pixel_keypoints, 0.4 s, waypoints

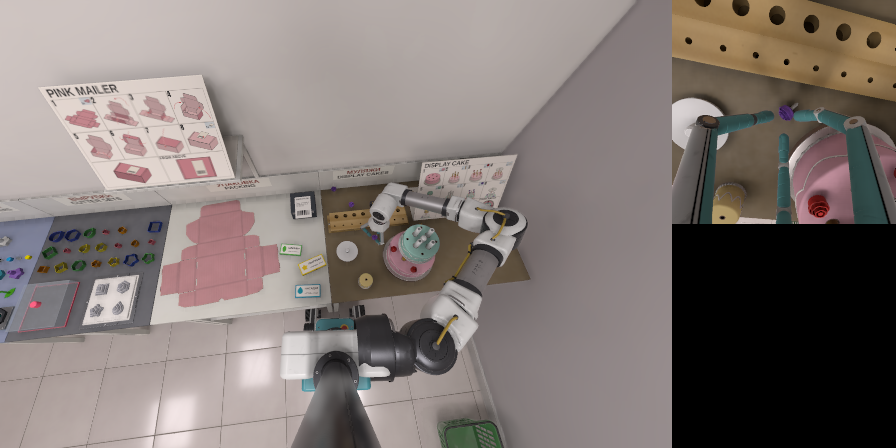R 181 55 1143, 5 38 92, 98 18 -12, 32, tips 0 -22 199, 19 11 199, -19 11 199. Base. Camera 1113, -1 -42 -91

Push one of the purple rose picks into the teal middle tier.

R532513499529516507543520495t500498500i502501500m498501500 B500500500
